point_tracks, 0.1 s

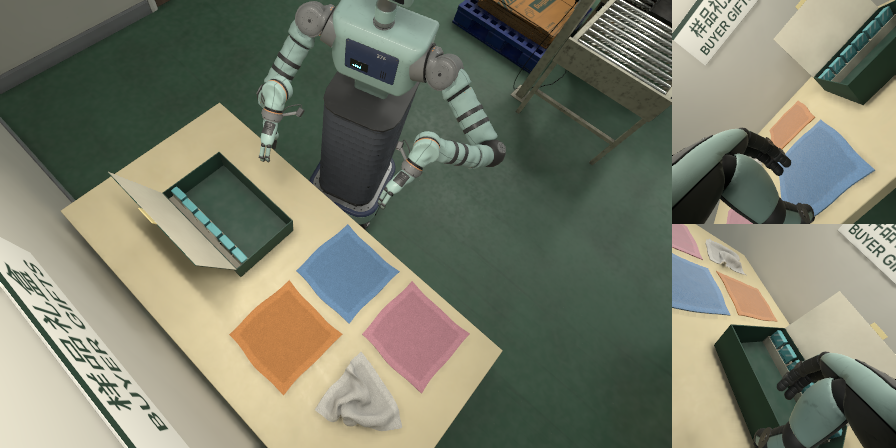R -216 -234 1261, -11 48 87, -34 81 -48, 44, tips 12 11 104, 18 67 105, 4 67 105. L 160 -79 1207, -18 52 84, 62 -60 51, 43, tips 13 -11 104, 18 -67 105, 3 -67 105. Base. Camera 1257, 7 -41 -91
0: (267.7, 126.5, 1.157)
1: (273.4, 145.1, 1.276)
2: (265.3, 158.9, 1.246)
3: (0.012, 0.011, 0.104)
4: (0.018, 0.067, 0.105)
5: (0.004, 0.067, 0.105)
10: (398.0, 174.2, 1.106)
11: (391.3, 192.4, 1.223)
12: (380.2, 203.8, 1.191)
13: (0.013, -0.011, 0.104)
14: (0.018, -0.067, 0.105)
15: (0.003, -0.067, 0.105)
base: (0.000, 0.000, 0.000)

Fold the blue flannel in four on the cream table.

0: (267.6, 126.2, 1.157)
1: (273.4, 144.9, 1.277)
2: (265.2, 158.8, 1.246)
10: (398.0, 173.9, 1.106)
11: (391.3, 192.1, 1.223)
12: (380.2, 203.5, 1.191)
15: (0.003, -0.068, 0.106)
base: (0.017, 0.060, -0.040)
